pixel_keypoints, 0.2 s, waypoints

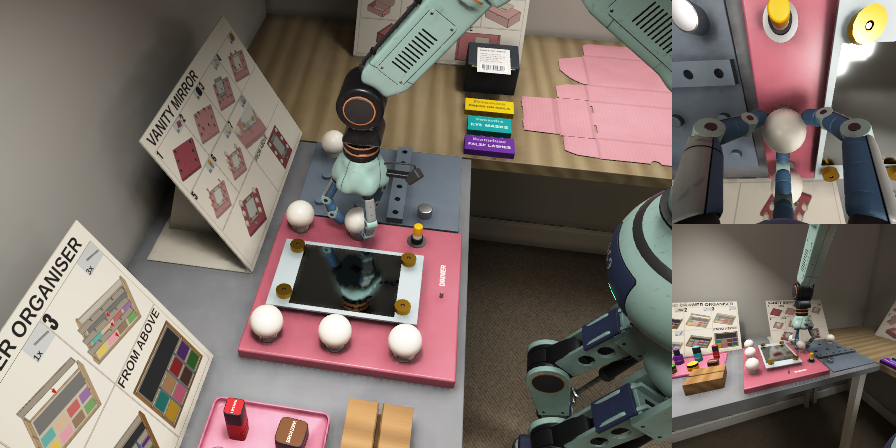R 39 -7 1150, -1 73 69, -67 51 -54, 45, tips 0 -30 146, 27 15 146, -27 14 146. Base. Camera 841, 1 -73 -68

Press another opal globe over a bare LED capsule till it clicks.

R523402490535468493508500489t500496500i502502500m497502500 B500500500
